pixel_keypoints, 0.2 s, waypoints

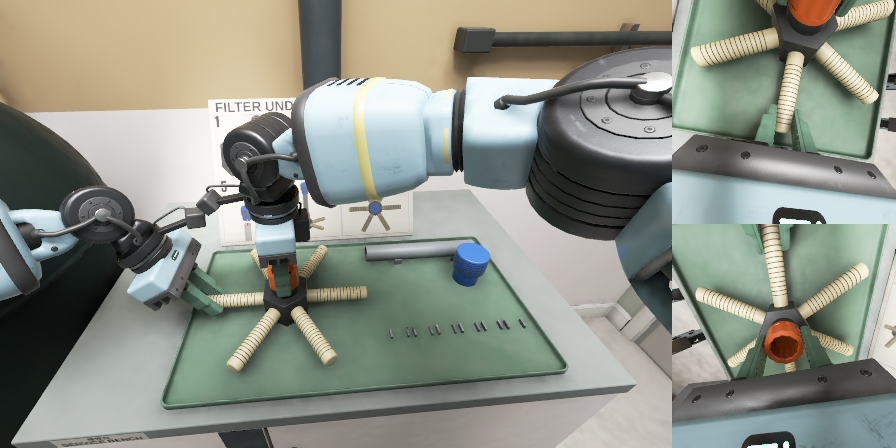R -83 81 474, -1 80 60, -18 -59 79, 46. L -197 126 497, 50 67 55, 8 60 -80, 21. Base. Head -6 37. Camera 431, 0 -80 -60

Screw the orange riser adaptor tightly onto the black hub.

R438481500445597503448555496 L320547500377626504382601495 B500500500
